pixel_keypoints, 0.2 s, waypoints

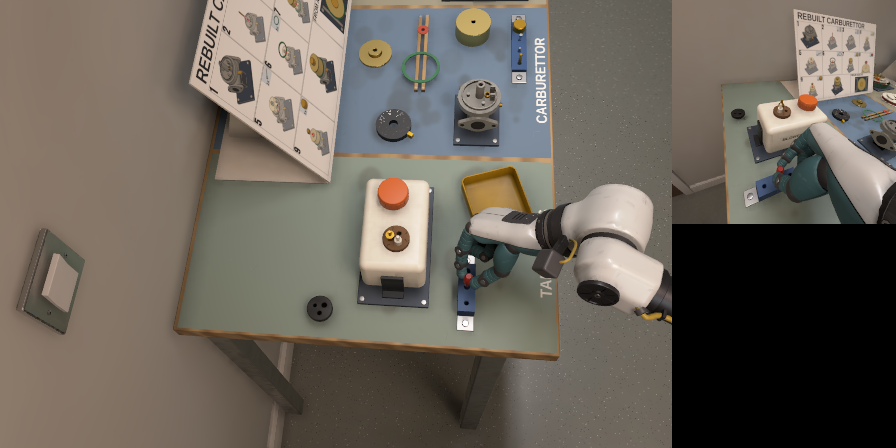R 183 70 942, -26 67 69, -69 -63 35, 0, tips 15 36 124, 16 57 126, 6 45 63, -10 42 56, -22 42 51. Base. Camera 1815, -12 -42 -90

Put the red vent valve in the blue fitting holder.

R674490505635582504627570502t501510497i502490497m500500500r500500501l500500500 B500500500
